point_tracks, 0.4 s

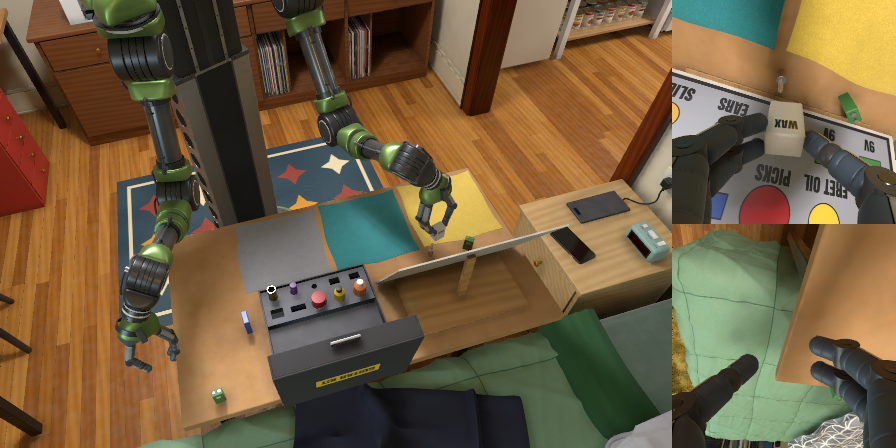R -419 322 1195, 21 80 57, 83 -45 33, 41, tips 0 -30 146, 12 29 147, -12 29 147. L 274 3 1357, 17 79 59, 86 -41 30, 27, tips 0 22 145, 12 -21 147, -12 -21 146. Base. Camera 1198, -4 -63 -77
0: (136.2, 324.3, 1.127)
1: (145.7, 366.0, 1.184)
2: (170.2, 352.0, 1.205)
3: (0.000, -0.030, 0.146)
4: (0.012, 0.029, 0.147)
5: (-0.012, 0.029, 0.147)
10: (434.3, 186.9, 1.286)
11: (443.8, 220.4, 1.364)
12: (429.8, 227.6, 1.350)
13: (0.000, 0.022, 0.145)
14: (0.012, -0.021, 0.147)
15: (-0.012, -0.021, 0.146)
base: (0.000, 0.000, 0.000)

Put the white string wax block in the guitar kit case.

0: (136.1, 324.3, 1.127)
1: (145.7, 366.1, 1.184)
2: (170.2, 351.9, 1.205)
3: (0.000, -0.029, 0.146)
10: (401.7, 196.2, 1.268)
11: (410.6, 231.2, 1.343)
12: (400.5, 235.8, 1.334)
13: (0.000, 0.016, 0.143)
14: (0.012, -0.014, 0.145)
15: (-0.012, -0.016, 0.145)
